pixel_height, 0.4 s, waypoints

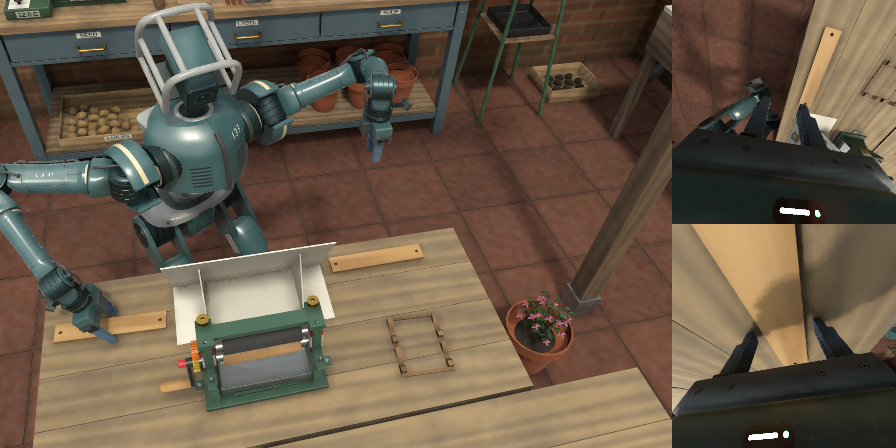R -520 1356 892, 41 91 8, -20 0 98, 78. L 155 1058 1273, 0 100 0, 25 0 -97, 38. Base. Camera 1372, 4 73 69, 100 -5 0

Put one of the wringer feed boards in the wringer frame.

R111324016501500500460 L373151315 B500500500
